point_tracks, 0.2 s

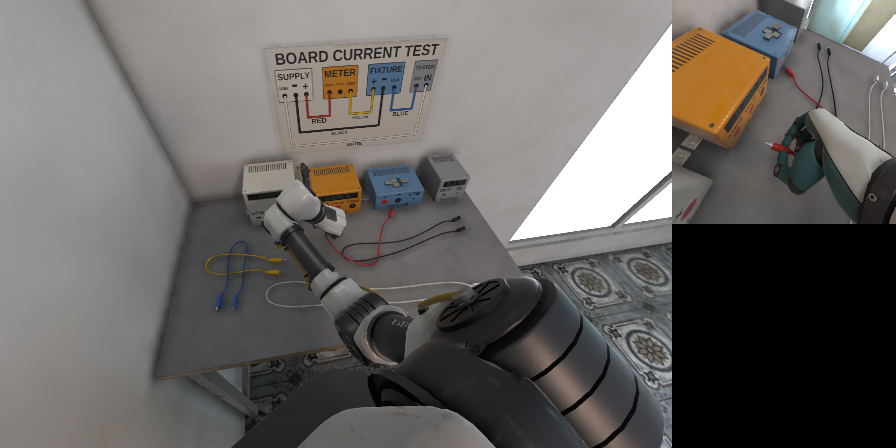R -29 11 845, -23 40 89, 97 1 25, 1, tips 18 35 106, 19 56 108, 7 44 63, -10 42 57, -22 41 52. Base. Head -40 49. Camera 685, 0 -66 -75
0: (334.4, 208.6, 0.738)
1: (321.7, 226.7, 0.842)
2: (328.5, 226.7, 0.847)
3: (0.018, 0.035, 0.106)
4: (0.019, 0.056, 0.108)
5: (0.007, 0.044, 0.063)
6: (-0.010, 0.042, 0.057)
7: (-0.022, 0.041, 0.052)
base: (0.000, 0.000, 0.000)
head: (-0.699, 0.848)

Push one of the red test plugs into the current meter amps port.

0: (337.5, 211.6, 0.742)
1: (322.4, 229.0, 0.844)
2: (328.9, 229.6, 0.849)
3: (0.018, 0.042, 0.102)
4: (0.020, 0.047, 0.103)
6: (-0.011, 0.043, 0.056)
7: (-0.022, 0.042, 0.051)
